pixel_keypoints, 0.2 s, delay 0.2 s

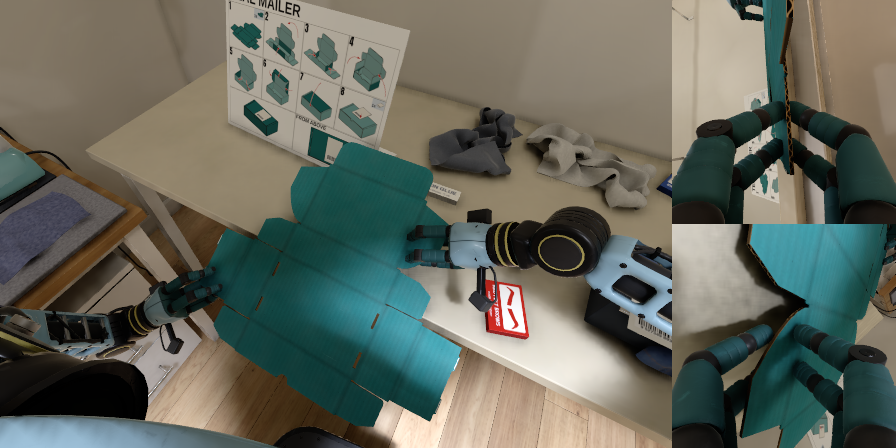R 142 43 564, -59 11 80, -80 -21 -57, 16, tips 19 -16 130, 19 16 130, -19 16 131, -19 -16 130. L -239 111 649, 88 -48 3, 12 27 96, 0, tips 19 7 130, 19 -5 129, -19 -6 130, -19 6 130. Base. Head 20 52. Camera 1303, 0 -61 -79

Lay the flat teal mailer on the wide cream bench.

R647530499587537497575533502t500503501i500501501m500501501r500499501 L324627500380584500376582500t500472480i500538465m500535473r500458456 B500500500
